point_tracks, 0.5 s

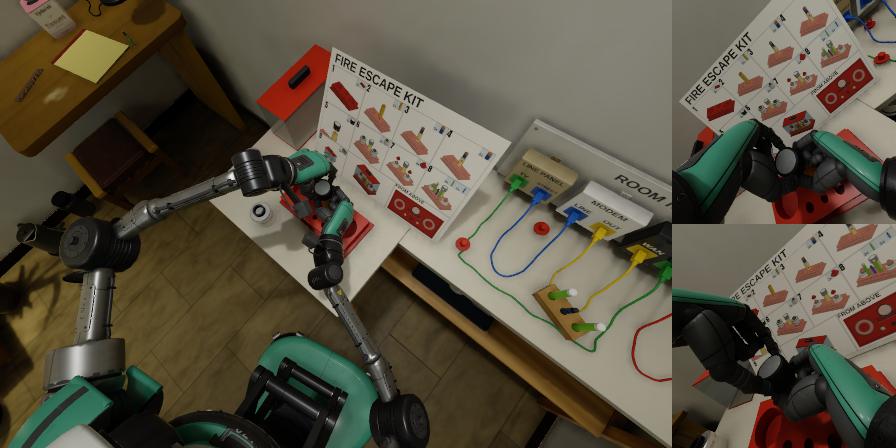R -33 -82 745, -48 -65 59, 83 -55 7, 3, tips 18 34 122, 19 56 123, 6 47 61, -10 43 56, -22 42 51. L -33 -84 697, 12 32 94, -71 69 -15, 22, tips 15 -22 124, 15 -74 125, 6 -44 67, -10 -40 60, -21 -39 54. Base. Camera 754, -13 -33 -94
0: (345.7, 221.4, 0.674)
1: (317.8, 192.6, 0.744)
2: (325.5, 187.6, 0.746)
3: (0.018, 0.034, 0.122)
4: (0.019, 0.056, 0.123)
5: (0.006, 0.047, 0.061)
6: (-0.010, 0.043, 0.056)
7: (-0.022, 0.042, 0.051)
10: (310.4, 160.0, 0.585)
11: (314.1, 193.0, 0.694)
12: (327.0, 180.8, 0.700)
13: (0.015, -0.022, 0.124)
14: (0.015, -0.074, 0.125)
15: (0.006, -0.044, 0.067)
16: (-0.010, -0.040, 0.060)
17: (-0.021, -0.039, 0.054)
base: (0.000, 0.000, 0.000)

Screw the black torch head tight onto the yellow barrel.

0: (345.2, 221.1, 0.674)
1: (317.8, 192.0, 0.744)
2: (324.5, 187.7, 0.745)
3: (0.019, 0.060, 0.111)
4: (0.020, 0.039, 0.115)
5: (0.006, 0.045, 0.063)
6: (-0.010, 0.044, 0.055)
7: (-0.021, 0.041, 0.051)
10: (309.4, 159.8, 0.584)
11: (314.8, 187.6, 0.698)
12: (326.2, 185.0, 0.696)
13: (0.016, -0.049, 0.116)
14: (0.019, -0.047, 0.117)
15: (0.006, -0.045, 0.063)
16: (-0.011, -0.042, 0.057)
17: (-0.021, -0.040, 0.052)
